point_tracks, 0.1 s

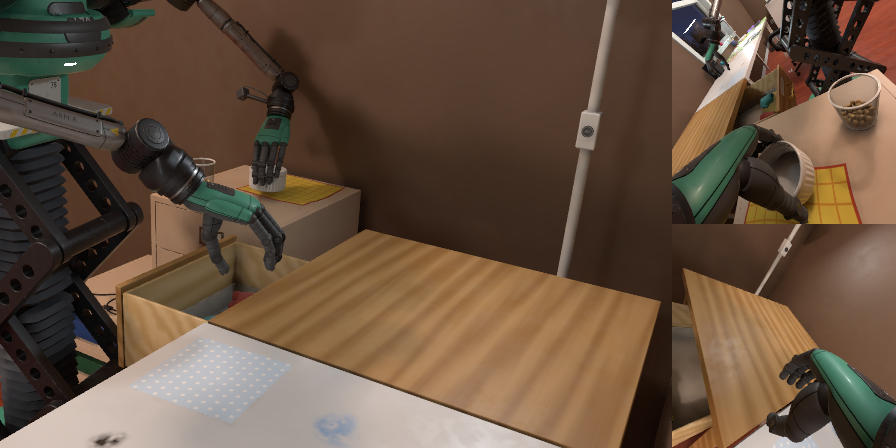R -130 54 1007, 14 92 36, 97 -19 12, 49, tips 15 15 124, 21 79 125, 4 79 125, -13 80 122, -28 82 109. L -171 -120 1662, -7 94 33, 18 -32 93, 88, tips 15 5 125, 21 -98 126, 4 -99 126, -12 -96 122, -28 -96 107. Base. Camera 670, 7 -94 -33
0: (229.0, 181.7, 0.964)
1: (220.9, 264.9, 1.003)
2: (268.6, 255.5, 1.011)
3: (0.015, 0.015, 0.124)
4: (0.021, 0.079, 0.125)
5: (0.004, 0.079, 0.125)
6: (-0.013, 0.080, 0.122)
7: (-0.028, 0.082, 0.109)
10: (265.3, 122.7, 1.622)
11: (269.5, 167.0, 1.712)
12: (256.9, 178.3, 1.611)
13: (0.015, 0.005, 0.125)
14: (0.021, -0.098, 0.126)
15: (0.004, -0.099, 0.126)
16: (-0.012, -0.096, 0.122)
17: (-0.028, -0.096, 0.107)
base: (0.000, 0.000, 0.000)

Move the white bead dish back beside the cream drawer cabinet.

0: (229.0, 181.7, 0.964)
1: (220.8, 265.0, 1.003)
2: (268.7, 255.5, 1.011)
10: (257.9, 123.9, 1.600)
11: (261.7, 169.6, 1.683)
12: (250.3, 179.4, 1.596)
13: (0.014, -0.007, 0.127)
14: (0.021, -0.093, 0.127)
15: (0.004, -0.096, 0.126)
16: (-0.012, -0.093, 0.121)
17: (-0.028, -0.096, 0.106)
